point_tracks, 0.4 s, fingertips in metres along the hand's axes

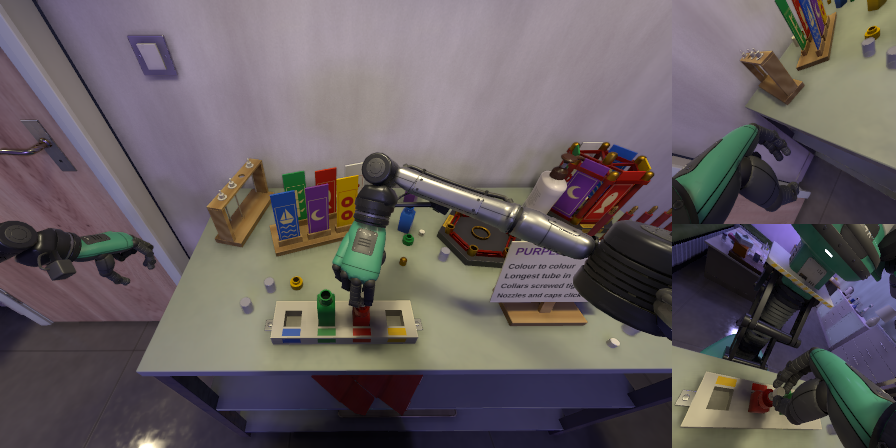R 52 128 497, -1 74 67, -34 63 -70, 7, tips 15 35 124, 25 57 126, 6 58 125, -10 43 56, -22 41 51. L -459 109 624, 0 71 70, -50 61 -61, 39, tips 15 -20 124, 24 -74 126, 6 -73 125, -10 -40 66, -21 -39 60. Base. Head 0 40. Camera 1362, 0 -72 -70
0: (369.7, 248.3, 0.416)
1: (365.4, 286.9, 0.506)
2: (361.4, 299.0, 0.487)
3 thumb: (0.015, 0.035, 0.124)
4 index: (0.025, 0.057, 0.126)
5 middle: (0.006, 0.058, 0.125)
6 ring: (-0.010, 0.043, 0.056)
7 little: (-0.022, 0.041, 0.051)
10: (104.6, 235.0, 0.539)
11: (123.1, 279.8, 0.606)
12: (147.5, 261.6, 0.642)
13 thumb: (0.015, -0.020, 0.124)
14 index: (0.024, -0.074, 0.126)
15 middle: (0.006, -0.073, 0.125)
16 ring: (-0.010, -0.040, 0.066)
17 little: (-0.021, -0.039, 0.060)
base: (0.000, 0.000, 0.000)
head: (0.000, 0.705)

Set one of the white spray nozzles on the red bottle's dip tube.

0: (369.3, 250.6, 0.421)
1: (364.5, 290.1, 0.508)
2: (361.6, 298.8, 0.494)
3 thumb: (0.017, 0.043, 0.122)
4 index: (0.023, 0.050, 0.124)
5 middle: (0.006, 0.054, 0.124)
10: (104.6, 235.0, 0.540)
11: (123.2, 279.7, 0.606)
12: (147.5, 261.6, 0.642)
16 ring: (-0.010, -0.040, 0.065)
